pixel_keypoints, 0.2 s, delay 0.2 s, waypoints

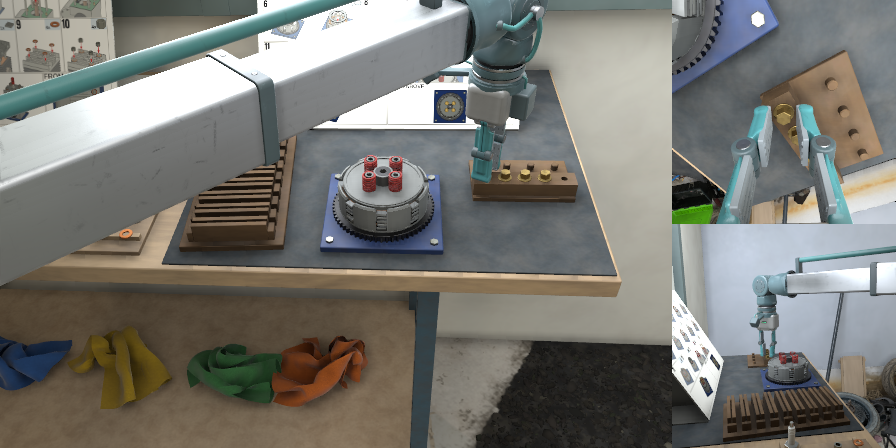R 208 -82 875, 6 75 66, 53 -58 61, 21. Base. Camera 581, -5 -75 -66

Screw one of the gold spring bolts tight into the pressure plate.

R658298503646419510651407496 B500500500
